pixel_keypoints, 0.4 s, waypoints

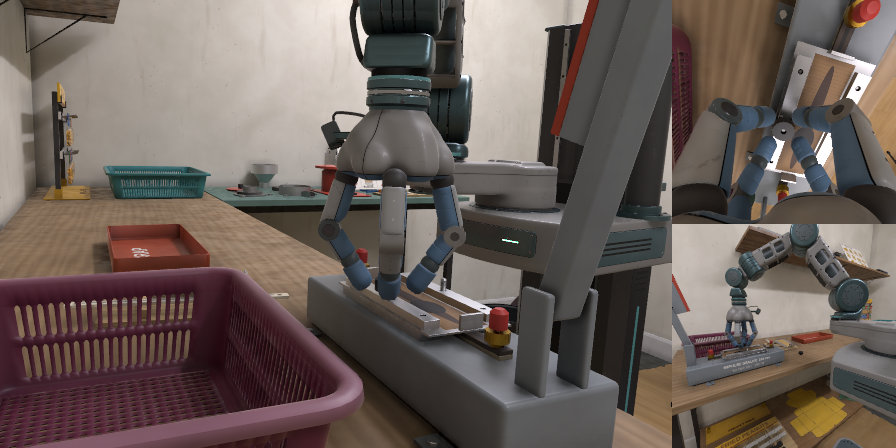R 52 50 549, -3 99 15, 99 5 -9, 33, tips 0 -26 157, 26 0 157, 0 26 157, -26 0 158. Camera 230, 3 -99 -15

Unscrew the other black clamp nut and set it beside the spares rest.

R558391500534564534570582466t500501500i499500500m500500500r500500500
